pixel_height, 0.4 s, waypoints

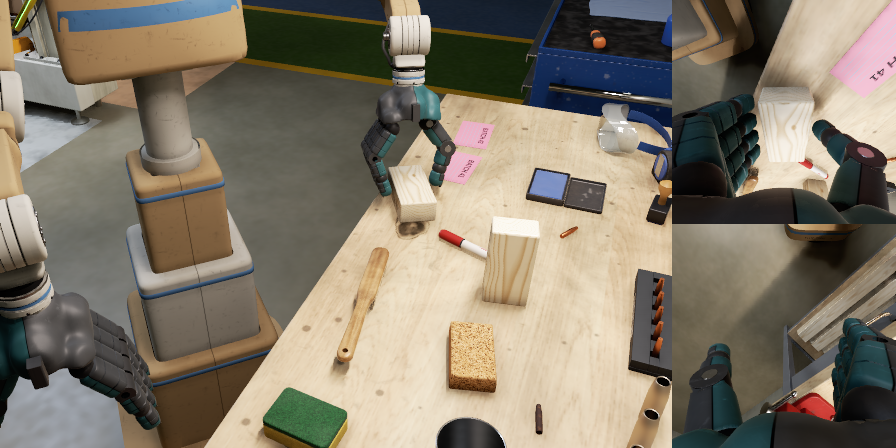R -341 648 530, 0 100 0, 93 0 37, 156, tips 0 -96 181, 43 93 184, 14 93 184, -14 93 184, -43 93 184. L 132 665 1108, 2 97 -25, 99 1 10, 82, tips 0 56 180, 43 -51 184, 14 -51 184, -14 -51 184, -43 -51 184. Camera 715, -1 58 82, 100 1 0

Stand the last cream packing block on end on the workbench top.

R066409067 L407179040500500500471t500482498i500510499m500510499r500510499l500510499
